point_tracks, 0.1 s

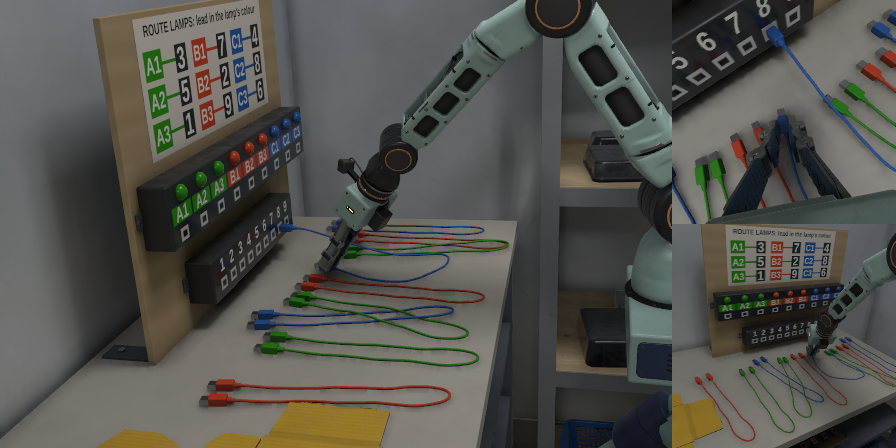R -9 65 1496, -41 69 60, 60 -30 75, 14. Base. Camera 570, -7 -95 -32
0: (357.2, 213.6, 1.424)
1: (324.9, 260.3, 1.484)
2: (335.7, 254.4, 1.509)
base: (0.000, 0.000, 0.000)

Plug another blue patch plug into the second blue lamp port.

0: (358.6, 195.1, 1.416)
1: (327.8, 242.0, 1.479)
2: (334.0, 238.6, 1.494)
